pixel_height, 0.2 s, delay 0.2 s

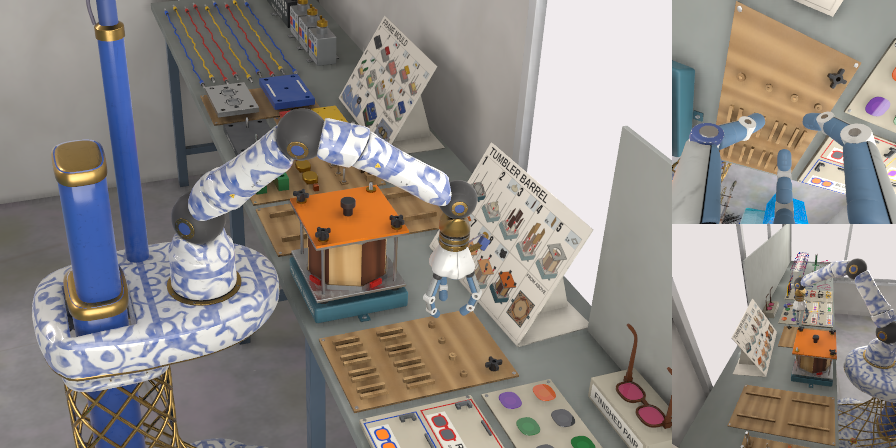R 232 1218 1639, -2 100 0, 17 0 -99, 50, tips 0 -33 147, 29 17 147, -28 17 147. Base. Camera 1349, 0 53 85, 100 0 0

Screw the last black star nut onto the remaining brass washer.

R487338078499563498499t500500500i500500500m499501499 B500500500
